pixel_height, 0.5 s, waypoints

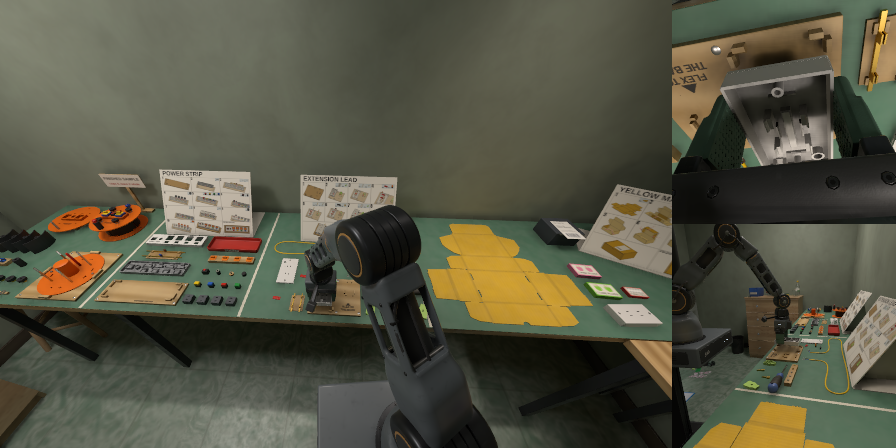R -47 684 421, 0 100 -1, -100 0 5, 67. Base. Camera 745, 0 65 76, 100 0 0

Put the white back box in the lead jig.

R322298030500500500490 B500500500
